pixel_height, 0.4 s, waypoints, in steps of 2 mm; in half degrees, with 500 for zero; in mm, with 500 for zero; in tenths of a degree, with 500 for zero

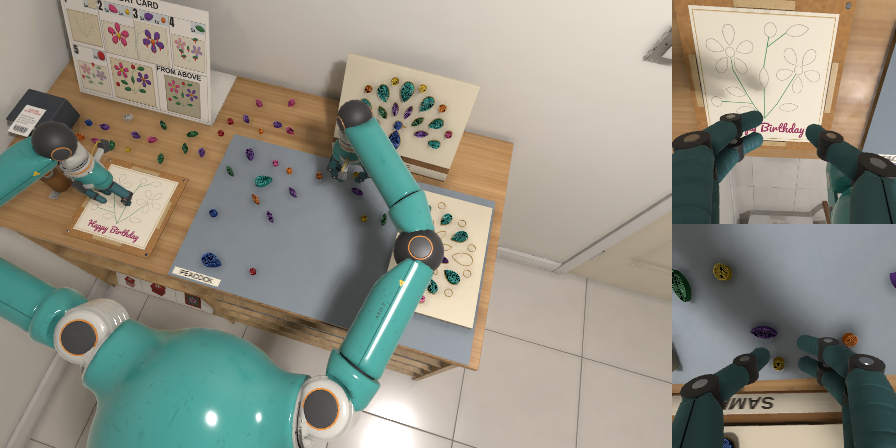R 42 943 546, -1 100 0, -96 -1 28, 25, tips 0 -22 146, 12 20 147, -12 21 147. L -516 901 459, 0 100 1, 96 0 -29, 40, tips 0 29 145, 12 -28 147, -12 -28 147. Base. Camera 1812, 1 92 40, 100 -1 0

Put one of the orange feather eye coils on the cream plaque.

R319167429499500501499t500500500i500500500m500500500 L114197456t500500500i500500500m500500500 B500500500
